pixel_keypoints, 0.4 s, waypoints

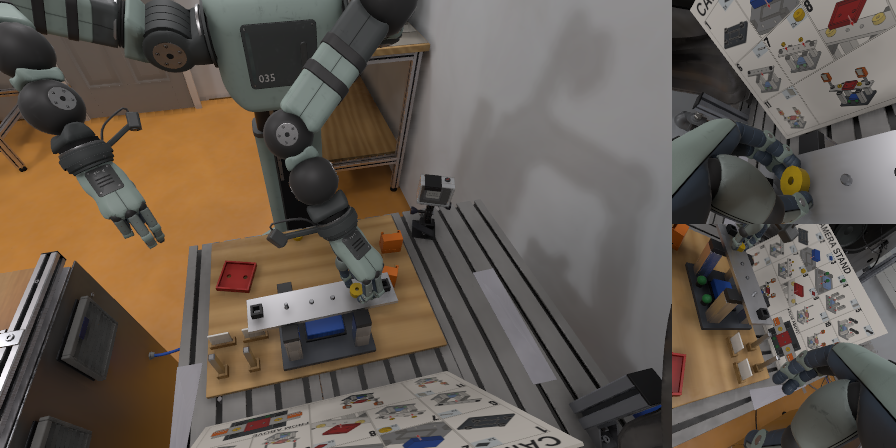R -304 8 544, 0 66 75, 67 56 -48, 44, tips 12 11 105, 20 68 106, 6 68 105, -8 34 55. L 34 109 568, 1 66 75, -74 -50 45, 19, tips 12 -24 104, 20 -55 105, 5 -56 105, -9 -34 55. Base. Camera 635, 0 -66 -75

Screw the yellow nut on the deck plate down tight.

R275419500305487502322523498t500500500i500500500m500500500r500500500 L523531501519587498521603505t505468484i498519493m500515493r500500498 B500500500
